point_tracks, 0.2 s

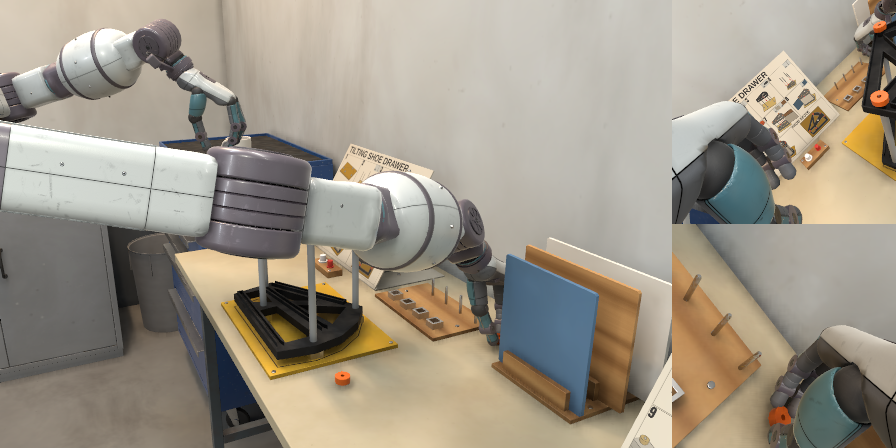R 304 201 1100, 15 98 13, 77 -20 61, 16, tips 22 40 153, 34 76 154, 9 76 154. L -271 -187 1351, 0 95 31, -99 5 -14, 29, tips 21 -34 153, 34 -83 155, 9 -83 154. Base. Camera 547, -1 -95 -30
0: (490.3, 268.5, 1.085)
1: (491.9, 334.0, 1.089)
2: (503.6, 328.0, 1.111)
3: (0.022, 0.040, 0.153)
4: (0.034, 0.076, 0.154)
5: (0.009, 0.076, 0.154)
10: (213.1, 88.0, 1.315)
11: (205.8, 141.8, 1.348)
12: (227.4, 141.1, 1.355)
13: (0.021, -0.034, 0.153)
14: (0.034, -0.083, 0.155)
15: (0.009, -0.083, 0.154)
base: (0.000, 0.000, 0.000)

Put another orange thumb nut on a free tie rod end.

0: (490.4, 268.5, 1.085)
1: (494.5, 332.7, 1.094)
2: (501.1, 329.2, 1.106)
3: (0.022, 0.046, 0.151)
4: (0.033, 0.073, 0.154)
5: (0.009, 0.073, 0.153)
10: (213.1, 88.0, 1.315)
11: (205.8, 141.8, 1.348)
12: (227.4, 141.2, 1.355)
14: (0.033, -0.083, 0.154)
15: (0.009, -0.084, 0.154)
